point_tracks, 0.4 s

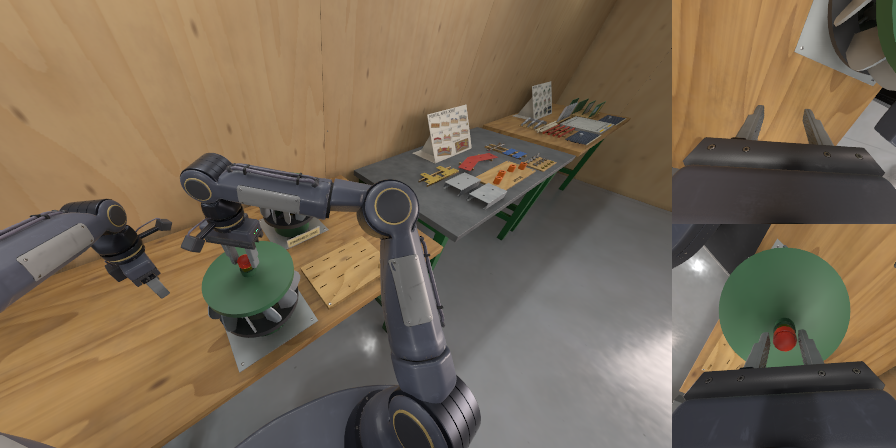R -219 87 538, 0 75 67, -98 -13 15, 41. L -454 156 570, 0 75 66, 77 42 -48, 56. Base. Camera 673, 0 -75 -66
0: (227.9, 221.5, 0.458)
1: (255.5, 261.1, 0.533)
2: (232.2, 257.1, 0.542)
10: (127.6, 253.3, 0.491)
11: (162.7, 292.8, 0.552)
12: (151.0, 276.3, 0.588)
base: (0.000, 0.000, 0.000)

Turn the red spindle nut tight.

0: (227.7, 221.6, 0.458)
1: (247.6, 259.8, 0.537)
2: (239.6, 258.5, 0.540)
10: (127.6, 253.3, 0.490)
11: (162.6, 292.9, 0.552)
12: (150.9, 276.4, 0.588)
